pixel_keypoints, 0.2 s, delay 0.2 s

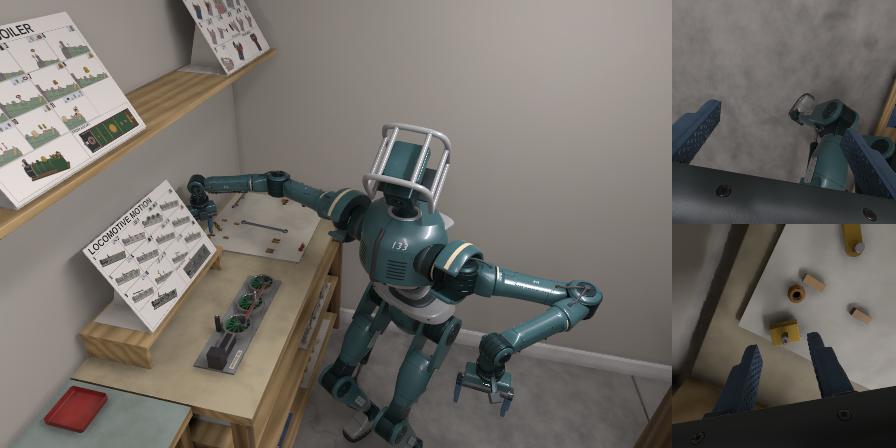R -518 30 1866, -2 84 54, 88 -24 42, 43. L 381 478 1265, -3 84 54, -94 -20 28, 110. Base. Camera 1107, 2 -84 -54

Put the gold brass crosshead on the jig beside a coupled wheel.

R365482509 L650721500
